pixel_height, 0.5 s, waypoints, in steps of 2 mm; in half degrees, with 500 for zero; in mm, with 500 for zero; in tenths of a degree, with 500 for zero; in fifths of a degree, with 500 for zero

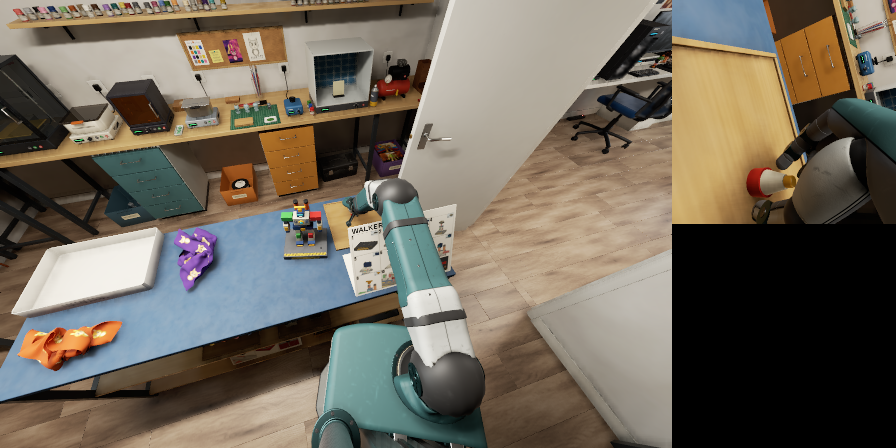R 86 851 707, 32 92 23, -60 1 80, 21, tips 15 22 124, 15 72 125, 6 44 74. Base. Head 7 53. Camera 1686, 0 80 60, 100 0 0

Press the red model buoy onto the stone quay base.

R352210418500500500489t500506500i500490500m500500500 B500500500 E500500
